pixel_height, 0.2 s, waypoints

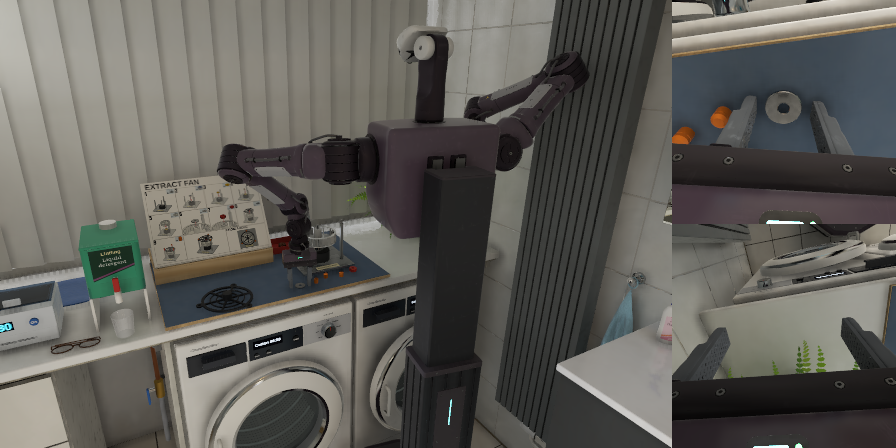R 472 424 1513, 0 100 0, -93 0 -37, 110. L -125 715 1360, -1 100 0, -97 -1 -25, 52. Base. Camera 739, 0 34 94, 100 0 0

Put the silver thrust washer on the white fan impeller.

R468188315500500500500 L299282025500500500460 B500500500
